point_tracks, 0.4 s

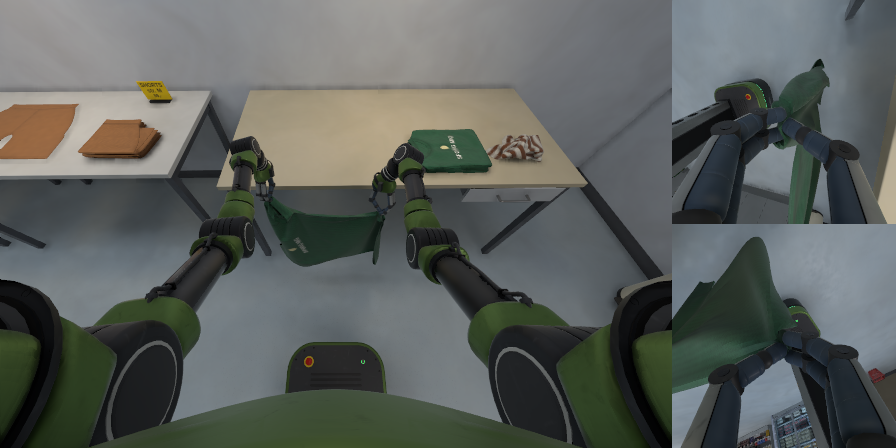R 177 -53 927, 0 83 56, 84 30 -44, 0, tips 0 -5 141, 12 7 144, -12 7 144. L -273 -105 951, 0 79 61, 28 -59 76, 0, tips 0 6 142, 12 -6 144, -12 -4 143. Base. Head 0 57. Camera 1606, 0 -54 -84
0: (383.4, 181.4, 0.860)
1: (377.5, 208.9, 0.931)
2: (382.2, 210.3, 0.922)
3: (0.000, -0.005, 0.141)
4: (0.012, 0.007, 0.144)
5: (-0.012, 0.007, 0.144)
10: (262.1, 169.5, 0.878)
11: (268.9, 195.8, 0.959)
12: (266.4, 198.3, 0.944)
13: (0.000, 0.006, 0.142)
14: (0.012, -0.006, 0.144)
15: (-0.012, -0.004, 0.143)
base: (0.000, 0.000, 0.000)
head: (0.001, 1.002)

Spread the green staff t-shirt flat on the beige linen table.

0: (382.4, 180.8, 0.866)
1: (376.7, 208.3, 0.937)
2: (381.3, 209.7, 0.928)
3: (0.000, 0.014, 0.129)
4: (0.012, -0.009, 0.135)
5: (-0.012, -0.009, 0.136)
10: (262.1, 169.4, 0.886)
11: (268.8, 195.6, 0.966)
12: (266.4, 198.0, 0.951)
13: (0.000, -0.014, 0.129)
14: (0.012, 0.012, 0.135)
15: (-0.012, 0.012, 0.135)
base: (0.065, 0.027, 0.000)
head: (-0.001, 1.003)
